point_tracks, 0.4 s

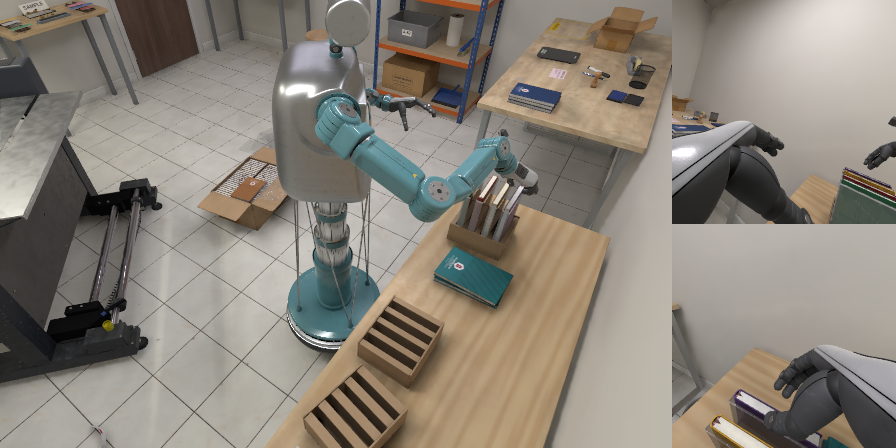R 578 -119 1296, 21 30 93, 84 43 -33, 28, tips 15 25 124, 24 68 125, 6 68 125. L 314 -388 1540, 47 84 -28, -87 49 -1, 96, tips 15 12 123, 21 -106 124, 4 -106 125. Base. Camera 1093, -2 -72 -70
0: (526.4, 169.4, 1.184)
1: (510.5, 182.3, 1.304)
2: (525.6, 188.3, 1.288)
3: (0.015, 0.025, 0.124)
4: (0.024, 0.068, 0.125)
5: (0.006, 0.068, 0.125)
10: (402.1, 95.7, 1.574)
11: (405.1, 127.1, 1.539)
12: (432.0, 112.1, 1.540)
13: (0.015, 0.012, 0.123)
14: (0.021, -0.106, 0.124)
15: (0.004, -0.106, 0.125)
base: (0.000, 0.000, 0.000)

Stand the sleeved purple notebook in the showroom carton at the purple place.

0: (521.1, 183.4, 1.222)
1: (506.5, 194.7, 1.341)
2: (521.1, 200.9, 1.325)
5: (0.006, 0.069, 0.125)
10: (402.1, 95.7, 1.574)
11: (405.2, 127.1, 1.540)
12: (432.1, 112.1, 1.540)
